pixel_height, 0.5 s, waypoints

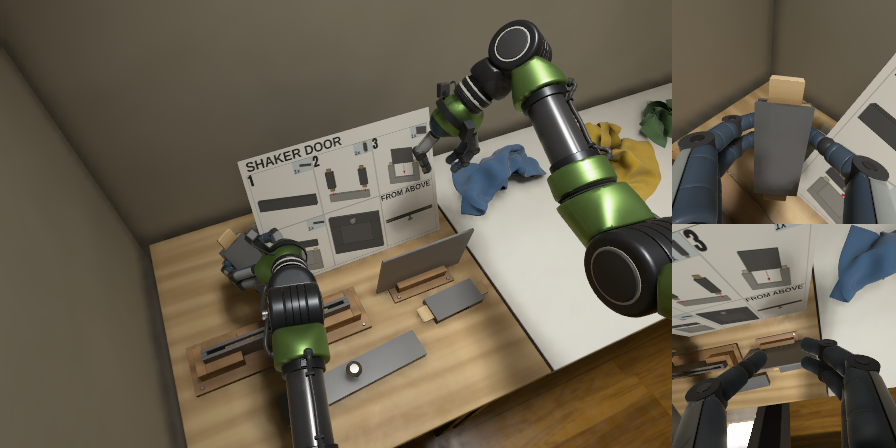R 203 586 557, -3 100 2, 96 2 27, 35, tips 0 -27 145, 12 26 147, -12 26 147. L -168 690 418, -68 56 47, 53 -7 84, 47, tips 0 31 144, 12 -34 146, -12 -34 147. Camera 858, 1 82 58, 100 -1 0

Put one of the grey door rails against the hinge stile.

R439163272500500500501t500500500i500500499m500500499 L313261204535545541485t500467487i500529491m500527492
